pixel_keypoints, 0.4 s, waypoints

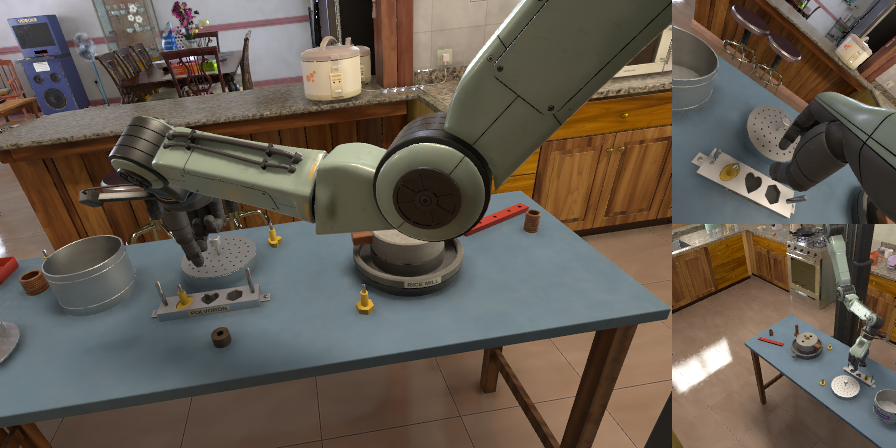R -243 46 712, 7 85 53, -9 -52 85, 11, tips 19 35 148, 21 78 150, 8 53 84, -13 49 78. Camera 479, -9 -87 -49

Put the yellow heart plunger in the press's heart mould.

R412405667422492651424479652t500499500i500500500m500500504r500499501
